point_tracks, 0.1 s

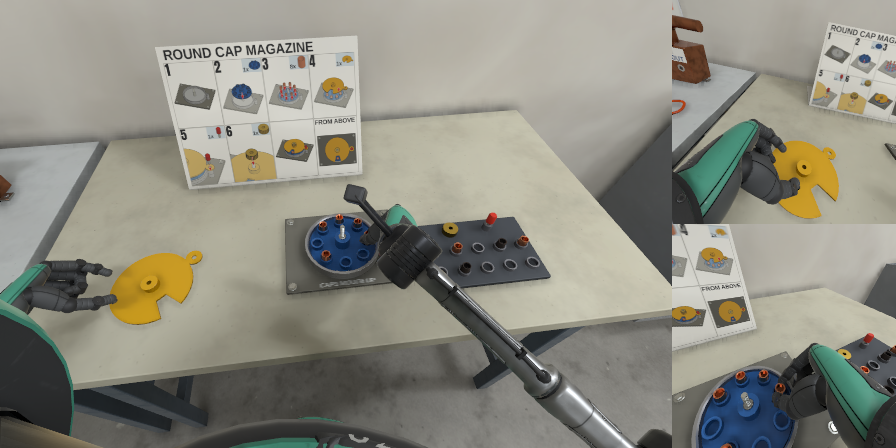R 66 19 610, -42 27 87, 63 -61 49, 4, tips 15 32 125, 16 59 126, 6 44 66, -10 42 59, -22 41 53. L -387 103 526, 61 16 77, 52 65 -55, 27, tips 15 -18 125, 15 -76 126, 6 -43 74, -10 -40 66, -21 -39 60. Base. Head 13 49. Camera 532, -1 -63 -78
0: (406.7, 214.6, 0.506)
1: (365.1, 236.5, 0.604)
2: (372.4, 228.7, 0.616)
3: (0.015, 0.032, 0.125)
4: (0.016, 0.059, 0.126)
5: (0.006, 0.044, 0.066)
6: (-0.010, 0.042, 0.059)
7: (-0.022, 0.041, 0.053)
10: (0.3, 284.0, 0.433)
11: (105.2, 295.4, 0.513)
12: (101.9, 274.1, 0.538)
13: (0.015, -0.018, 0.125)
14: (0.015, -0.076, 0.126)
15: (0.006, -0.043, 0.074)
16: (-0.010, -0.040, 0.066)
17: (-0.021, -0.039, 0.060)
base: (0.000, 0.000, 0.000)
head: (0.235, 0.848)

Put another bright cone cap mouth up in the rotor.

0: (406.4, 216.0, 0.508)
1: (365.6, 236.8, 0.608)
2: (371.6, 230.4, 0.618)
3: (0.016, 0.038, 0.123)
4: (0.017, 0.053, 0.125)
6: (-0.010, 0.042, 0.058)
7: (-0.021, 0.041, 0.053)
10: (0.3, 284.0, 0.433)
11: (105.2, 295.4, 0.513)
12: (101.9, 274.2, 0.538)
15: (0.007, -0.043, 0.074)
17: (-0.021, -0.040, 0.060)
